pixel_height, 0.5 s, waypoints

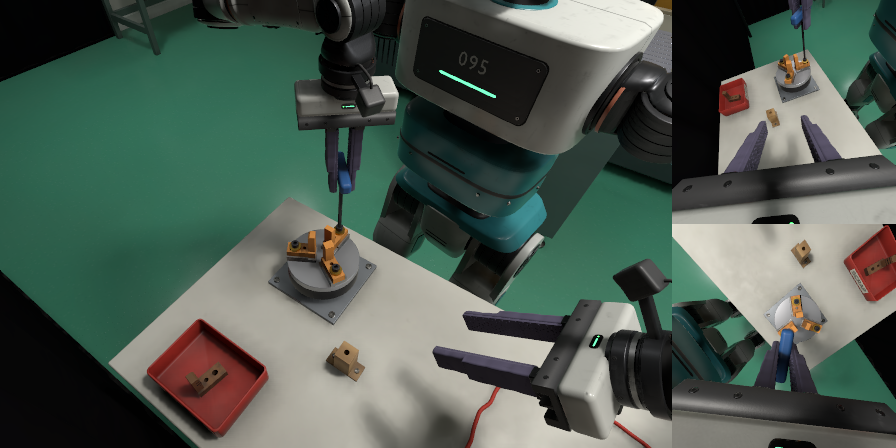R 19 424 453, 0 100 0, -99 0 -14, 17. L 162 445 201, -58 68 45, 69 11 72, 60. Base. Camera 634, 2 76 65, 100 -2 0

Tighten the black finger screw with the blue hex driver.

R341182207500532500483 L460338189
